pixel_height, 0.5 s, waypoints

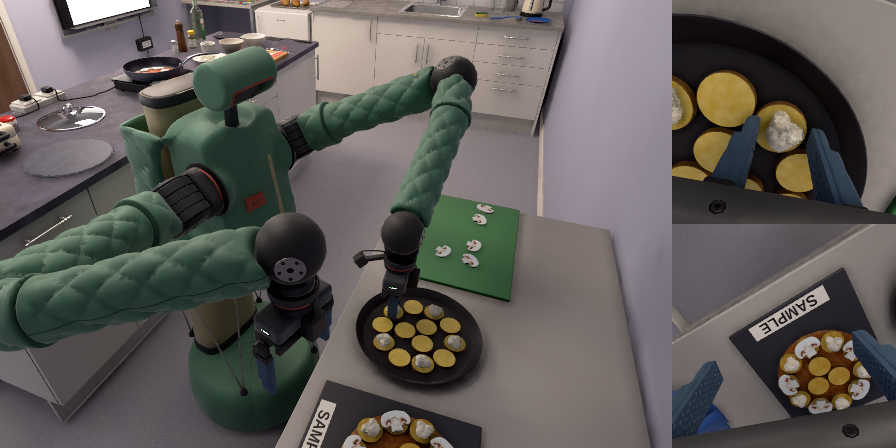R -54 552 430, 0 100 0, 61 0 79, 110. L 139 748 726, 0 100 0, 31 0 95, 40. Camera 775, 0 58 81, 100 -1 0

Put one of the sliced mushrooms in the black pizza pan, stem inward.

R297355224500499500500 L404288060500518500507
